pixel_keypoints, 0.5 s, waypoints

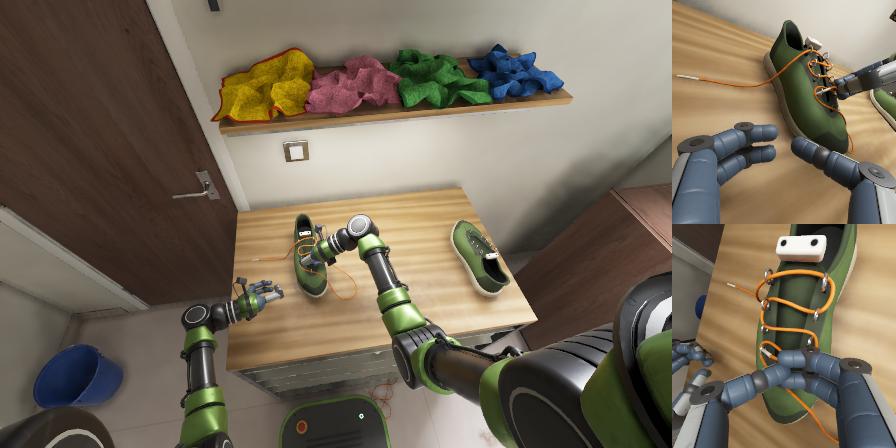R -80 125 923, -45 41 80, 80 -22 56, 0, tips 0 -3 126, 12 3 129, -12 2 128. L -193 195 893, 47 -28 84, 87 -2 -50, 13, tips 0 15 129, 12 -14 131, -12 -15 131. Base. Camera 1787, 0 -60 -80

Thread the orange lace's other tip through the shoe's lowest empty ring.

R484537494471557503477554501t500503499i500496499m500498500 L411620499444591497434589502t500501501i500500500m500500499 B500500500
